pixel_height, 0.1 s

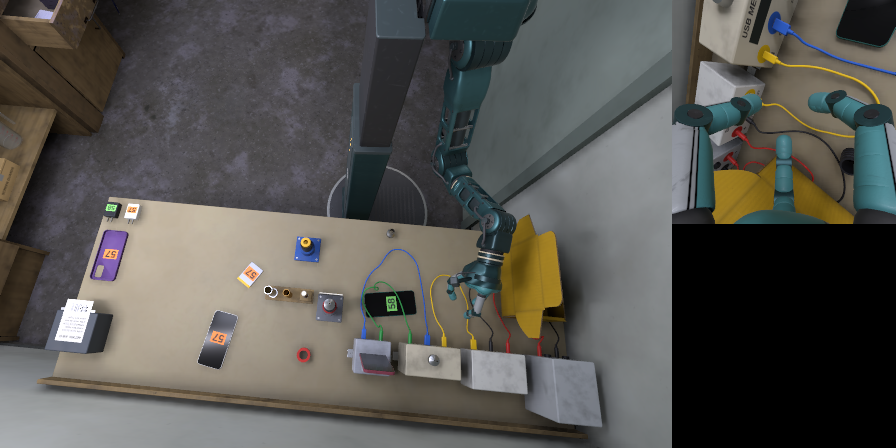R 369 931 63, -11 84 -53, 18 54 82, 52, tips 0 -34 152, 31 18 152, -28 16 152. Base. Camera 1072, 1 95 30, 100 -1 0

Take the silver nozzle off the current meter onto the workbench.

R459318161500507500505t500497500i500500500m496502501 B500500500
